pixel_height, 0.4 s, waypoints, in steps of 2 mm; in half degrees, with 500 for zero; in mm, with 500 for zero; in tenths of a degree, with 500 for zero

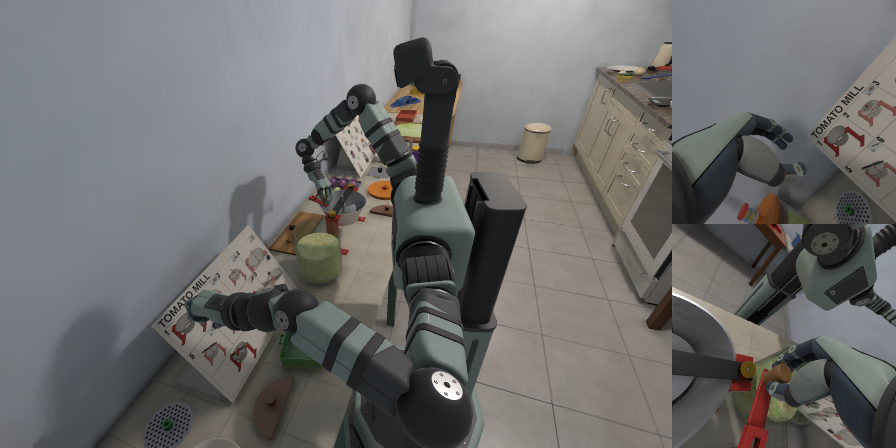R -75 628 1059, -1 100 -1, 56 0 -83, 14, tips 12 26 104, 20 53 106, 5 52 104, -9 36 47. L -293 527 439, -48 86 17, 81 51 -31, 30, tips 13 -18 105, 20 -61 105, 5 -61 105, -8 -34 55. Base. Camera 1629, -3 57 82, 100 5 0

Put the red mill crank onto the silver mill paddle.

R346191499501472499486t501512497i499492498m500497499r500500500 L206317551500500500501t500500500i500500500m499500500r500500500 B500500500
